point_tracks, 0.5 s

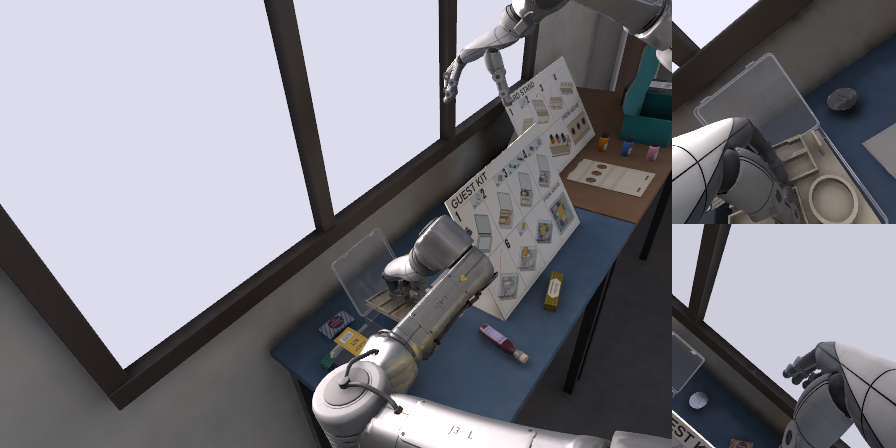R 293 -262 894, 15 80 58, -78 -26 56, 104, tips 9 -10 133, 25 112 135, 7 113 135, -11 113 131. L 166 167 947, 22 82 53, 74 21 -64, 0, tips 18 -39 123, 19 -63 124, 7 -48 67, -11 -47 60. Base. Camera 780, -15 -80 -59
0: (478.0, 37.1, 0.824)
1: (505.5, 100.6, 0.859)
2: (448.0, 94.8, 0.928)
3: (0.009, -0.010, 0.133)
4: (0.025, 0.112, 0.135)
5: (0.007, 0.113, 0.135)
6: (-0.011, 0.113, 0.131)
10: (402.7, 256.0, 0.883)
11: (413.9, 299.9, 0.940)
12: (406.2, 296.9, 0.953)
13: (0.018, -0.039, 0.123)
14: (0.019, -0.063, 0.124)
15: (0.007, -0.048, 0.067)
16: (-0.011, -0.047, 0.060)
base: (0.000, 0.000, 0.000)

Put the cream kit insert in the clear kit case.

0: (478.0, 37.2, 0.823)
1: (505.4, 100.7, 0.859)
2: (447.9, 94.8, 0.928)
10: (402.3, 257.0, 0.893)
11: (413.4, 300.5, 0.949)
12: (405.8, 297.5, 0.962)
13: (0.019, -0.050, 0.118)
14: (0.021, -0.053, 0.119)
15: (0.007, -0.048, 0.068)
